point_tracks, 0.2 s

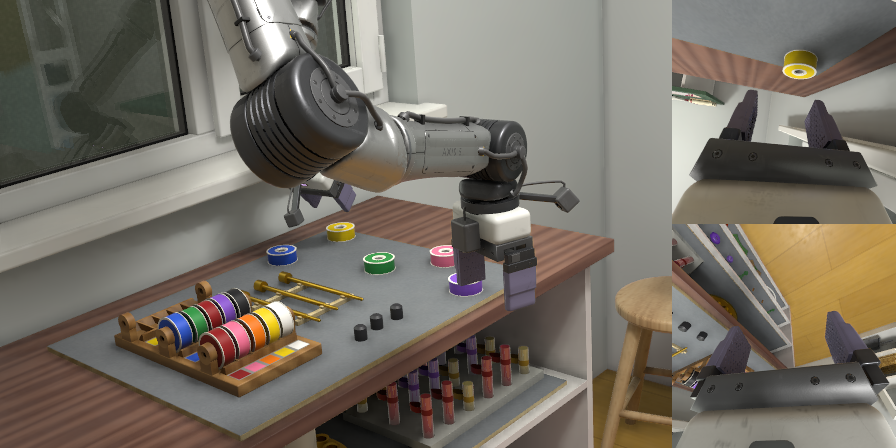R 196 76 1252, 10 95 31, 44 24 -87, 94. L -8 -47 1825, 44 51 74, -81 -11 57, 60. Camera 628, -10 -95 -31
0: (488.4, 191.4, 1.215)
1: (468.0, 271.4, 1.301)
2: (521.0, 298.0, 1.203)
10: (299.4, 159.8, 1.736)
11: (312.9, 194.6, 1.847)
12: (349.0, 199.0, 1.802)

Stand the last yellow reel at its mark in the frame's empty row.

0: (488.3, 191.5, 1.215)
1: (467.8, 271.4, 1.301)
2: (520.8, 298.1, 1.203)
10: (300.2, 165.3, 1.767)
11: (316.0, 192.4, 1.883)
12: (351.6, 196.4, 1.838)
